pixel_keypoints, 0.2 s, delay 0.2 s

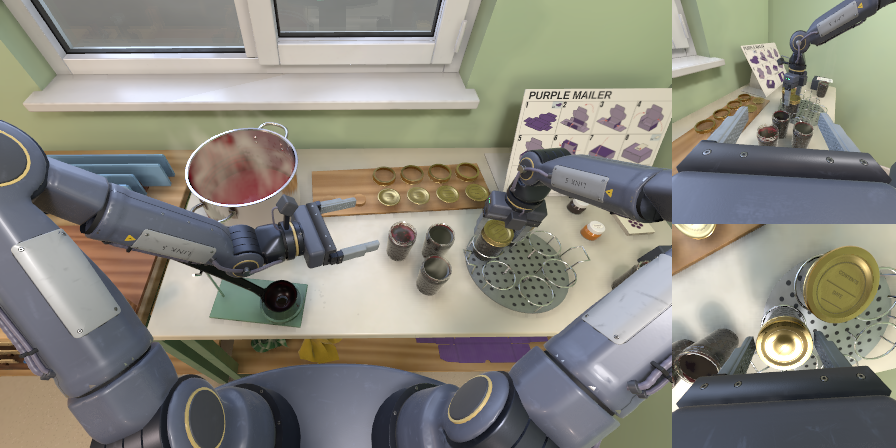R 394 22 791, 0 58 82, 97 19 -14, 81. L 46 -1 616, 92 -21 33, 36 76 -54, 97. Base. Head 0 54. Camera 756, 0 -58 -81

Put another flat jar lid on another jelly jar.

R693440437646487445691499444 L463519500 E501500
